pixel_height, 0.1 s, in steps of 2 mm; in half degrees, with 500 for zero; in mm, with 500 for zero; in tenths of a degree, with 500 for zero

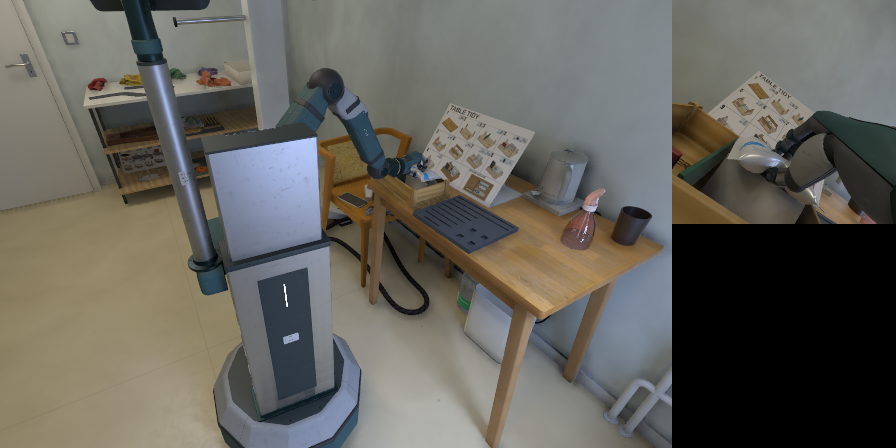R 310 624 1291, 51 75 43, 68 -65 33, 14, tips 15 27 125, 24 55 126, 6 56 125. Base. Camera 1475, -1 56 83, 100 2 0

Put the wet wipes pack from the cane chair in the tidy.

R420168429489500517487t500509498i499493498m500497499 B500500500
